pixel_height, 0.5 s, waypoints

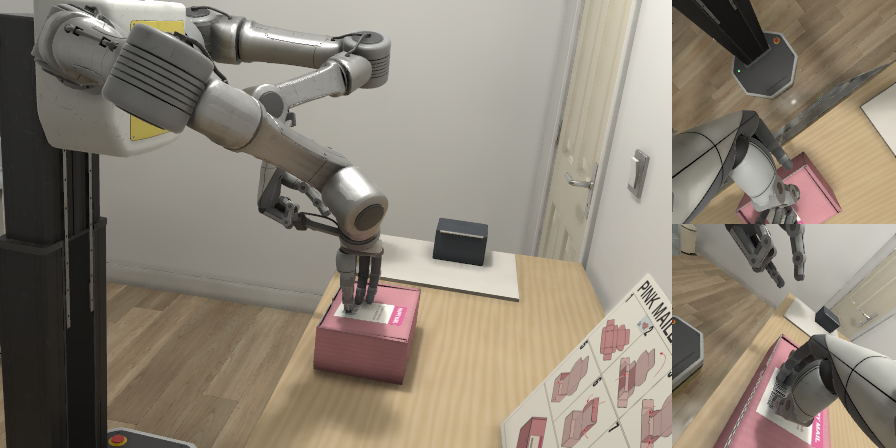R 68 472 1091, 2 100 0, 24 0 97, 21, tips 16 34 132, 24 69 134, 7 73 134, -11 77 131. L -10 386 1237, 80 57 -17, 56 -82 -12, 18, tips 13 -17 134, 18 -53 135, 7 -49 68, -11 -46 60. Base. Camera 559, 3 30 95, 100 -9 0

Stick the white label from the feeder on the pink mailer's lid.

R351291106500500500530t497481502i501518502m500514502r500512500 L311223173500500500501t502492500i498476500m500501509r500502508 B500500500
